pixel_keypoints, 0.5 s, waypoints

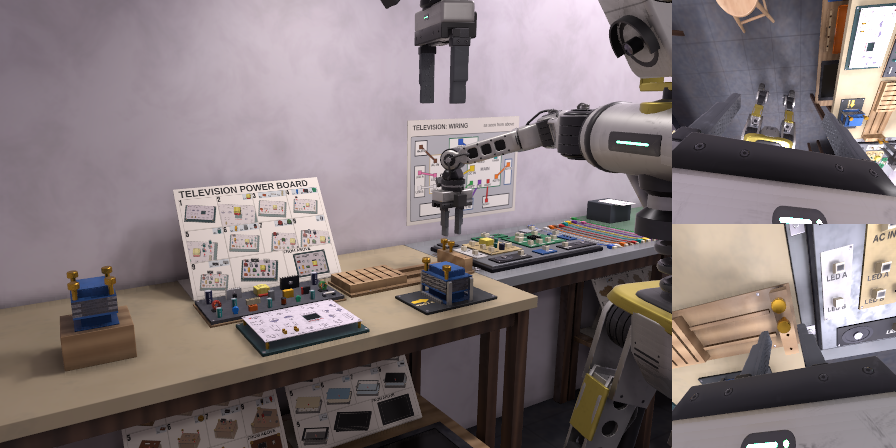R 335 19 1631, 2 98 22, 88 -11 45, 36. L 152 -187 813, 2 98 22, -19 -21 96, 110. Base. Camera 489, -2 -98 -22

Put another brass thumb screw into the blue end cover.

R614464504606526504621523504 L605177500 B500500500
